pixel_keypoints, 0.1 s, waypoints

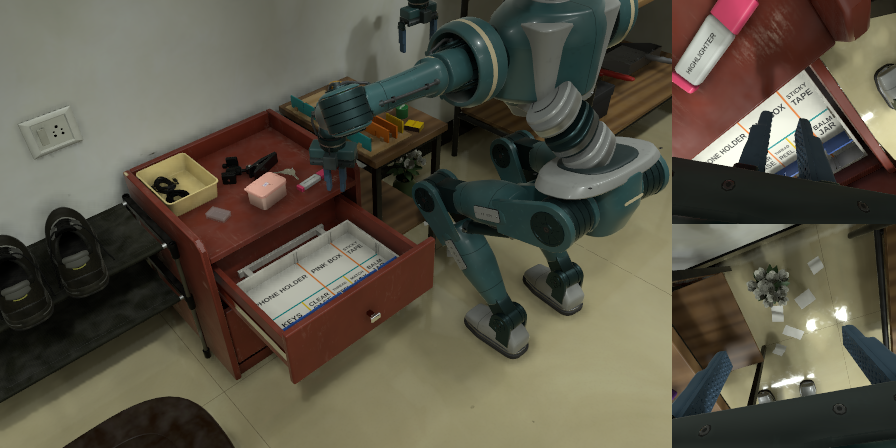R 261 -575 1910, 7 77 63, 83 -40 39, 110. L 1 -98 1527, 7 77 63, 97 9 -22, 24. Base. Camera 1386, -7 -77 -64

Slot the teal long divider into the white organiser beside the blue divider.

R581173500564238500596221500 L494363511506423511489423509 B500500500
